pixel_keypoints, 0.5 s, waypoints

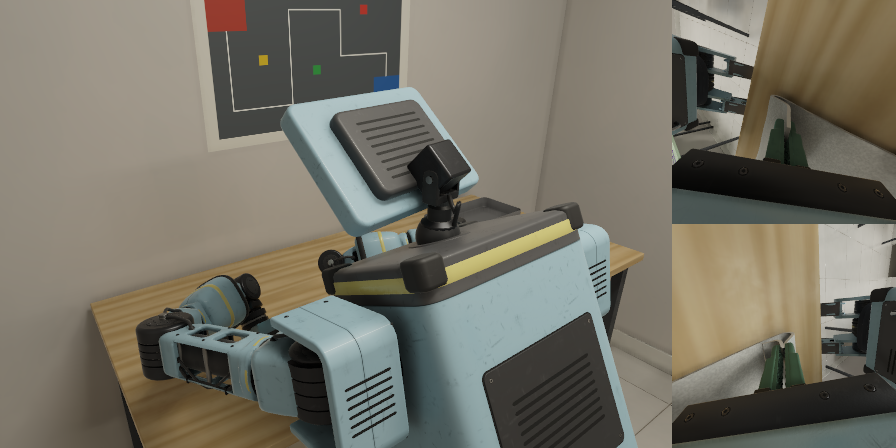R 80 288 1234, 44 89 -15, 51 -38 -78, 6. L -133 344 1103, 44 89 -15, -50 38 78, 3. Base. Camera 779, -2 -92 -39

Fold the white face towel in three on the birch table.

R510603500525668505535663495 L419651500437724506445720493 B500500500
